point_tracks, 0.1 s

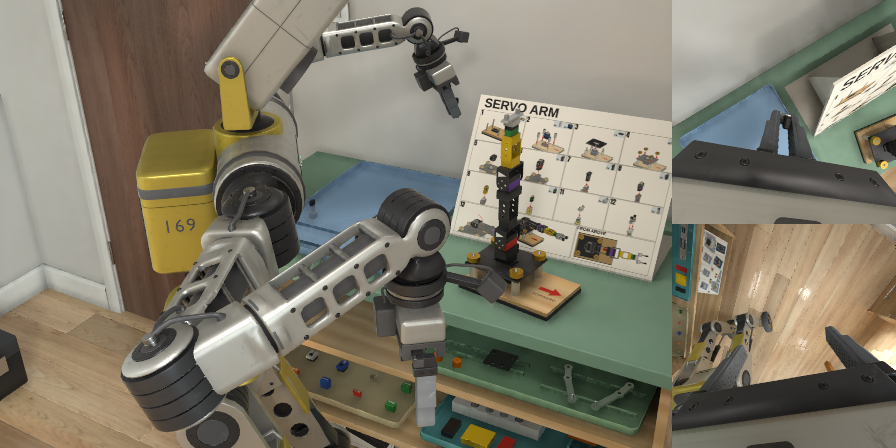R 93 183 991, 6 88 46, 9 46 -88, 110. L 253 -246 1839, 42 76 50, 24 44 -87, 13. Base. Camera 876, -6 -88 -46
0: (413.7, 293.1, 0.935)
1: (406.3, 347.5, 1.049)
2: (425.2, 417.2, 0.934)
10: (431.9, 61.6, 1.780)
11: (455.0, 111.4, 1.825)
12: (449.5, 106.6, 1.854)
base: (0.000, 0.000, 0.000)

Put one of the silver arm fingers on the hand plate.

0: (413.7, 293.2, 0.935)
1: (406.3, 347.5, 1.048)
2: (425.2, 417.3, 0.933)
10: (435.8, 49.5, 1.742)
11: (458.3, 100.4, 1.790)
12: (455.6, 97.4, 1.807)
